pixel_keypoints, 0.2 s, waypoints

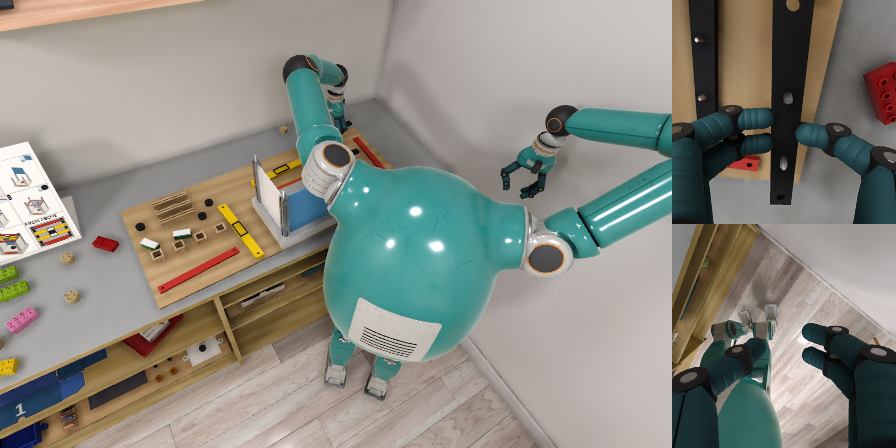R 510 -100 1066, -9 60 79, 93 34 -16, 31, tips 0 -25 145, 12 23 147, -12 23 147. L -15 -355 1447, -8 60 79, -60 -66 45, 16, tips 0 18 129, 12 -16 130, -12 -16 130. Base. Camera 1001, 8 -60 -79

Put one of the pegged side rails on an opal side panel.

R699399500670443499685449501t500501500i500499500m500499499 L498321500493359498497363502t500482487i500517491m500517491 B497502517
